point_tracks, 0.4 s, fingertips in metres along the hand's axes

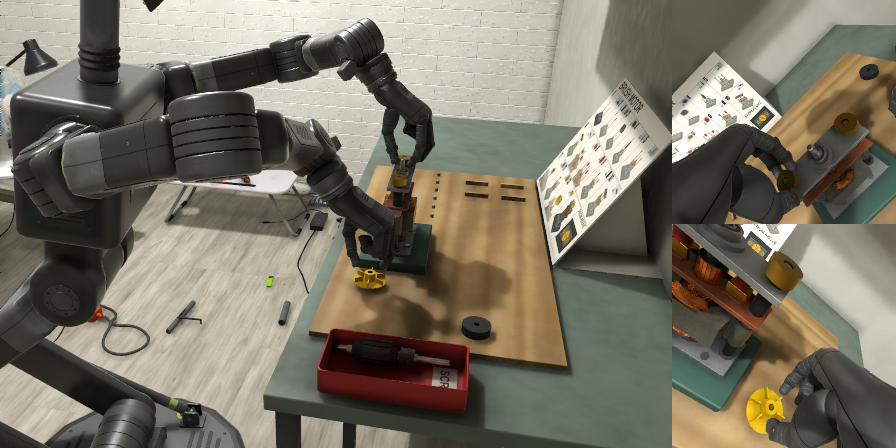R 57 62 1100, -2 90 44, 98 11 -18, 17, tips 15 24 125, 15 70 125, 6 43 74, -10 40 66, -21 39 59. L 127 -122 1210, -2 90 44, -92 -19 34, 15, tips 20 -31 124, 26 -61 125, 6 -61 125, -10 -43 56, -22 -41 51. Base. Camera 601, 2 -90 -44
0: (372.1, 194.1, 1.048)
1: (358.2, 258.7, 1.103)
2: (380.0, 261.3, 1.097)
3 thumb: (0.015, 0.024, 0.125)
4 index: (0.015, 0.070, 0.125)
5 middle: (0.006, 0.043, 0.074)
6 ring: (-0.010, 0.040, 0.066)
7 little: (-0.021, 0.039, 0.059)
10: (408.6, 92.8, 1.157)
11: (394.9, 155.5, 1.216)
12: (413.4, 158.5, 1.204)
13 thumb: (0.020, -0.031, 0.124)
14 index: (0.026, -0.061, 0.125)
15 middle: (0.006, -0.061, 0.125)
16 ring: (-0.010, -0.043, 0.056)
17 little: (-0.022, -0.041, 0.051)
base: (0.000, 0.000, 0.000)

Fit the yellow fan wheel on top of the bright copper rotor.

0: (372.1, 194.3, 1.047)
1: (358.2, 258.9, 1.103)
2: (380.0, 261.5, 1.096)
3 thumb: (0.015, 0.024, 0.124)
7 little: (-0.021, 0.040, 0.059)
10: (408.6, 93.0, 1.156)
11: (399.0, 156.3, 1.213)
12: (409.4, 158.0, 1.206)
13 thumb: (0.011, -0.071, 0.104)
14 index: (0.021, -0.043, 0.117)
15 middle: (0.005, -0.044, 0.116)
16 ring: (-0.011, -0.043, 0.056)
17 little: (-0.021, -0.041, 0.051)
